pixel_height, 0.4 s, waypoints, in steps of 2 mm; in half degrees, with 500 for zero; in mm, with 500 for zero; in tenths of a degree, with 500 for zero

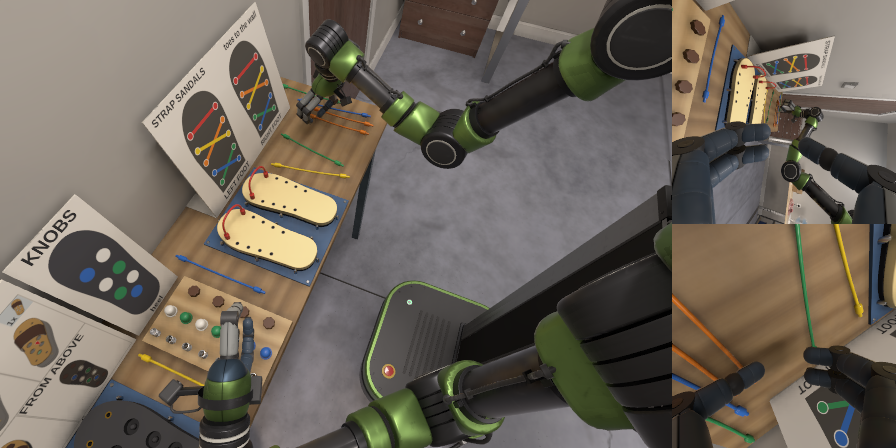R -44 716 740, -37 91 -17, -61 -38 -69, 37, tips 0 -27 130, 12 27 130, -12 27 131. L -130 535 147, -6 27 96, 6 -96 27, 27, tips 0 22 129, 12 -21 131, -12 -21 131. Base. Camera 1586, 3 87 49, 100 -3 0

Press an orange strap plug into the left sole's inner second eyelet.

R317108431531465467501t500500500i500501500m500500500 L238310525500500500501t500500500i500500500m500500500
